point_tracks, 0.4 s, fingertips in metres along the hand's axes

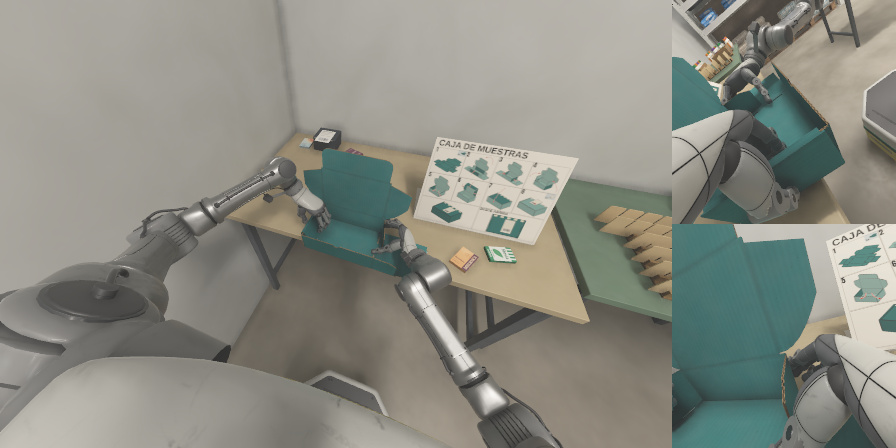R 151 41 785, -71 0 71, 40 -82 40, 103, tips 9 -8 133, 25 111 135, 7 111 135, -11 111 132. L -82 8 808, 0 65 76, -93 -27 23, 29, tips 16 -32 133, 25 -77 135, 6 -77 135, -11 -77 131. Base. Camera 1438, 0 -65 -76
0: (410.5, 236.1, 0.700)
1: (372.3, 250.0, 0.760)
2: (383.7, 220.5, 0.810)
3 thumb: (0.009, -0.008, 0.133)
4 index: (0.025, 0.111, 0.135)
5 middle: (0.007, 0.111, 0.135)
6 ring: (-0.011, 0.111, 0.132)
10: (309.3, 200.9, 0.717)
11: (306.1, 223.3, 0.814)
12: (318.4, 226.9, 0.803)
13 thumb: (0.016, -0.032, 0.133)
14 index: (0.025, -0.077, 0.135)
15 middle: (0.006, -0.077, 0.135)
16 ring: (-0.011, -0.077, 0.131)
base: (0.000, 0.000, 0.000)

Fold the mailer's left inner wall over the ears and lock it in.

0: (409.1, 237.8, 0.706)
1: (372.4, 249.4, 0.772)
2: (382.3, 223.3, 0.812)
3 thumb: (0.010, -0.004, 0.134)
4 index: (0.025, 0.107, 0.136)
6 ring: (-0.011, 0.112, 0.131)
10: (309.0, 199.7, 0.716)
11: (307.0, 222.6, 0.811)
12: (316.9, 225.6, 0.802)
13 thumb: (0.015, -0.038, 0.131)
14 index: (0.024, -0.071, 0.134)
15 middle: (0.006, -0.072, 0.134)
16 ring: (-0.011, -0.076, 0.131)
